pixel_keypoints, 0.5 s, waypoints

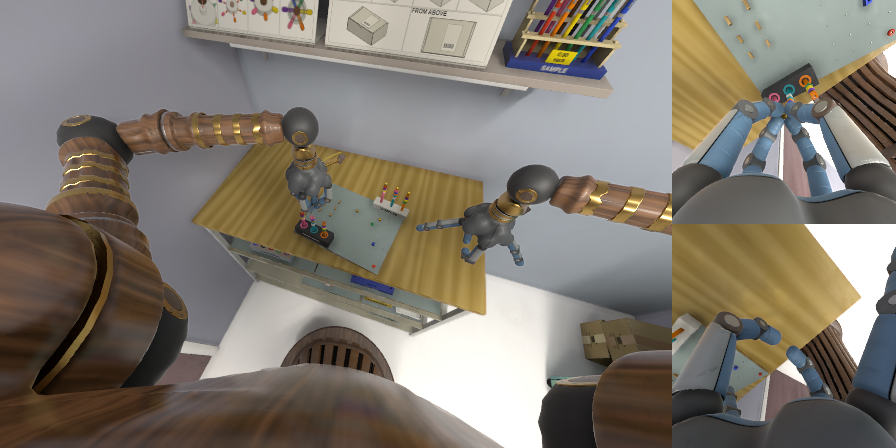R 402 72 700, 0 54 84, -40 77 -50, 18, tips 0 -19 163, 146 0 157, 0 19 163, -146 0 158. L -78 -66 741, 0 53 85, 97 21 -13, 8, tips 0 14 178, 13 0 178, 0 -14 178, -14 0 178. Base. Camera 1619, 0 -54 -84

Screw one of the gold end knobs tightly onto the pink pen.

R649502501627525501626540501t500500500i500500500m500500500r501500501 L457430506465469506460467504t500497498i494500497m500506497r505500498 B500500500
